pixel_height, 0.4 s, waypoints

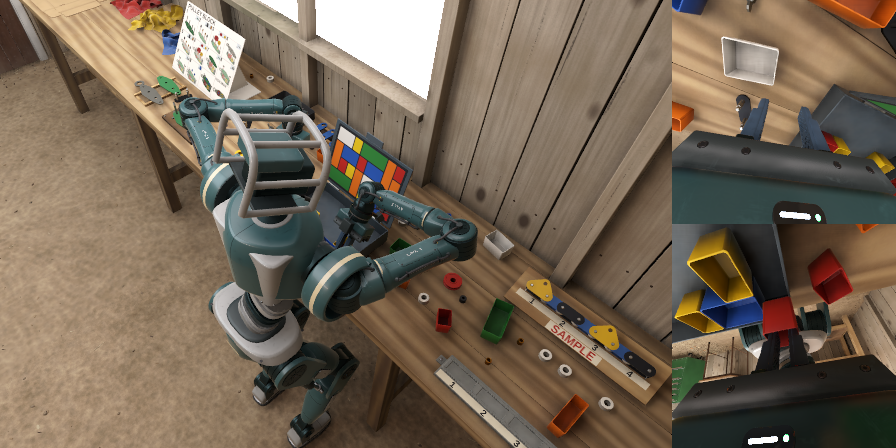R 21 1174 869, -42 82 -39, 67 -1 -74, 14. L -137 1167 1267, -2 100 -4, 81 -1 -58, 42. Base. Camera 1274, 1 77 64, 100 -1 0

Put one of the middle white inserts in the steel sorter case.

R339250101500500500503 L285151076505496498500 B500500500
